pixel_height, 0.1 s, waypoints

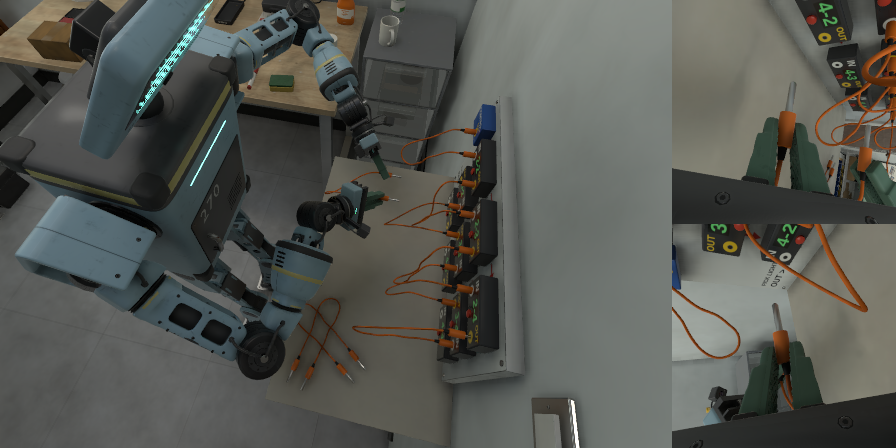R 115 723 467, 76 42 50, -11 84 -53, 12. L 149 773 583, 47 53 -70, -8 -77 -64, 12. Base. Camera 896, 0 88 47, 100 0 0

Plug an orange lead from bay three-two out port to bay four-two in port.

R377197173500500500488 L397182110500500498488 B500500500
